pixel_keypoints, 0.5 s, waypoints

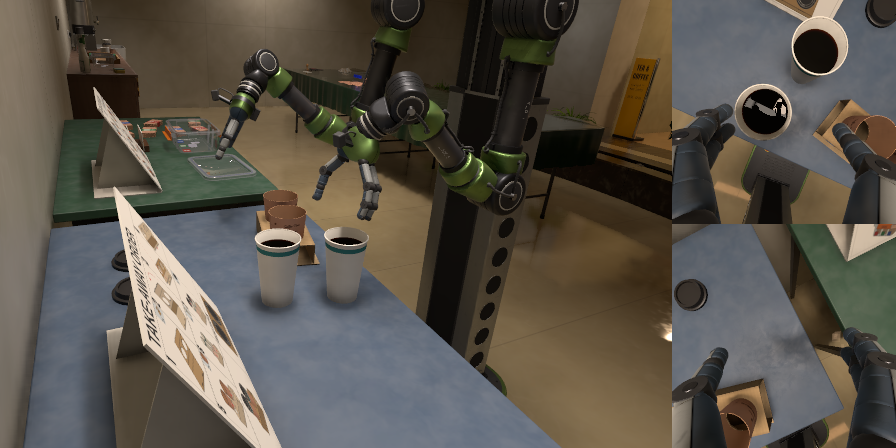R -298 -204 1230, -48 82 31, -9 -39 91, 126, tips 0 -72 146, 12 72 146, -12 71 146. L 10 -43 921, -30 94 13, -74 -32 60, 109, tips 0 64 145, 12 -63 147, -12 -62 147. Base. Camera 520, 6 -92 -39

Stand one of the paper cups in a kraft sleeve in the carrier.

R406324500384395500391375500t500499500i500500500m500500500 L531400478488474482540505475t500500500i500500500m500500500 B500500500
